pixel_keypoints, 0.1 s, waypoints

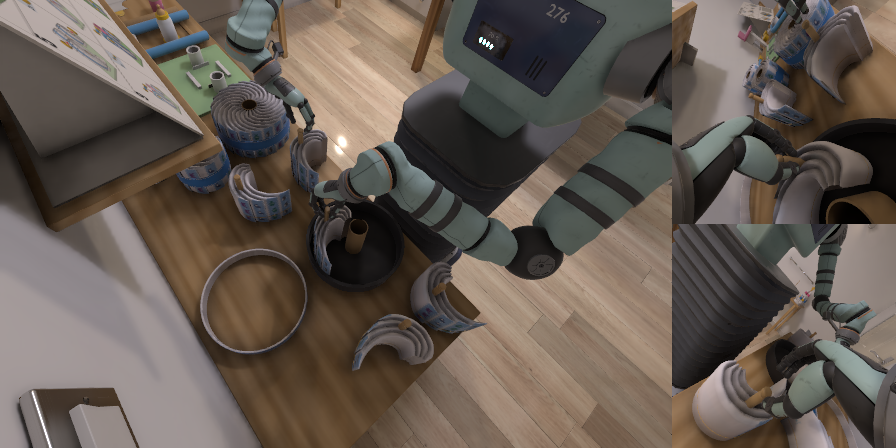R -88 -247 734, 10 54 84, 77 49 -41, 37, tips 13 15 104, 20 65 105, 5 65 105. L -20 -24 660, -7 62 78, 92 33 -18, 5, tips 13 -29 104, 20 -46 105, 6 -47 105. Base. Camera 1424, 6 -47 -88

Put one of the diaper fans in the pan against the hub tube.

R452279500454341502473356498t500497500i500500500m500500500 L493423505494486505486481503t501492498i499504499m499506497 B500500500
